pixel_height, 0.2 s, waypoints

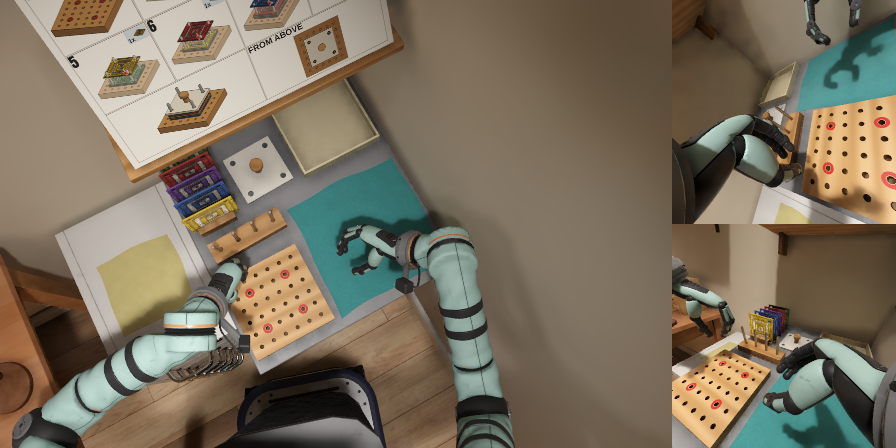R 36 1011 164, -53 77 -36, -56 0 83, 30, tips 13 18 105, 18 60 105, 4 61 105. L -171 1031 121, 0 100 -1, -25 -1 -97, 16, tips 13 -25 104, 20 -54 105, 6 -54 105. Base. Camera 1147, 1 97 22, 100 -1 0

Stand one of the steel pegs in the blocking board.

R349259135500500500501t500500500i500500500m500500500 L222263117501500500502t500500500i501500500m500499500 B500500500
